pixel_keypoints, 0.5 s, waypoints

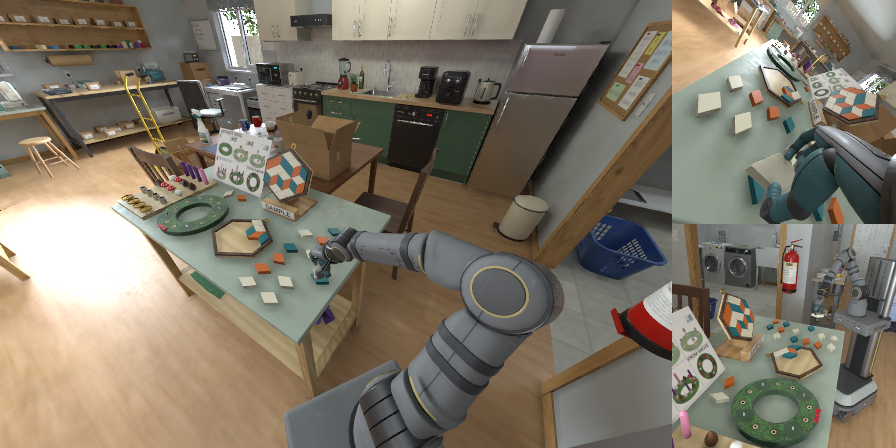R -50 143 702, -2 77 63, -61 -51 61, 21, tips 13 15 91, 14 61 92, 5 38 54. Base. Camera 1449, 0 -78 -63

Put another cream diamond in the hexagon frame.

R482525500486571507480562493t500502499i500495499m500499501 B461602445
